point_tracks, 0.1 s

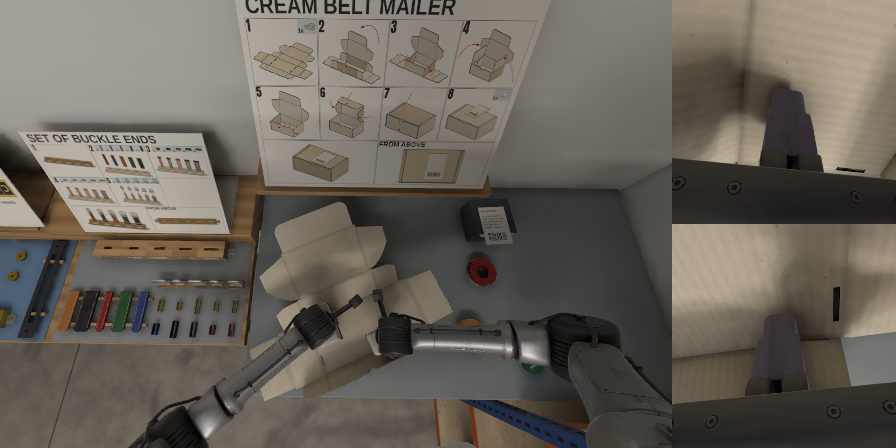R 127 302 804, 0 36 93, 92 -37 14, 0. L -14 274 826, 19 28 94, 40 86 -33, 0. Base. Head -8 69. Camera 887, 0 -36 -93
0: (390.0, 335.3, 0.692)
1: (379.2, 337.6, 0.802)
2: (385.9, 334.4, 0.805)
10: (319.8, 324.5, 0.713)
11: (331.4, 326.4, 0.822)
12: (328.6, 319.4, 0.829)
base: (0.000, 0.000, 0.000)
head: (-0.140, 1.200)

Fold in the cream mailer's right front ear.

0: (380.3, 330.5, 0.670)
1: (370.4, 333.5, 0.781)
2: (377.4, 330.3, 0.783)
10: (319.6, 324.9, 0.719)
11: (331.4, 326.6, 0.829)
12: (328.5, 319.6, 0.835)
